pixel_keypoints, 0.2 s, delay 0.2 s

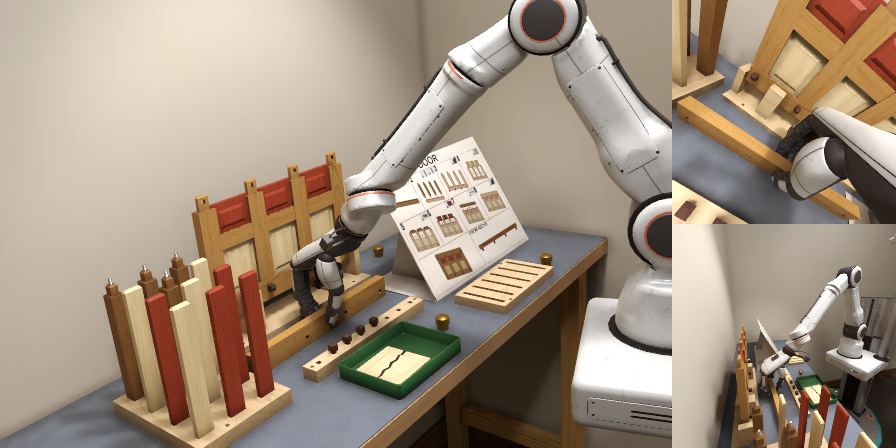R -28 182 1331, 10 95 31, -76 -12 63, 16, tips 21 46 177, 34 84 178, 9 84 178, -14 57 91, -30 57 82. Base. Camera 610, -11 -95 -30

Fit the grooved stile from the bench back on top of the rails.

R478537496488623500481619493t503530489i497484494m499487494r500500494l500501495
